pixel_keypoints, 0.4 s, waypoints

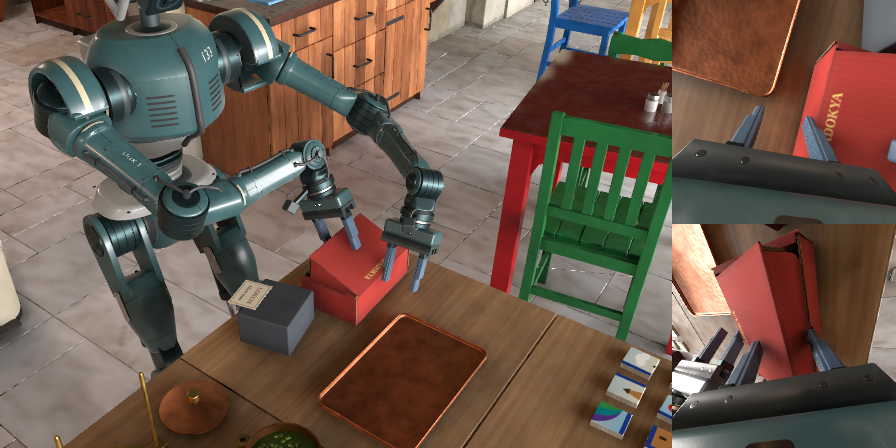R 13 43 1449, 35 88 32, -76 7 65, 63. L 133 117 1404, -22 95 20, -85 -29 45, 55. Base. Camera 942, 0 -83 -56

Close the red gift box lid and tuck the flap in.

R485456502521529499488532504 L577500500546573501580592499 B500500500
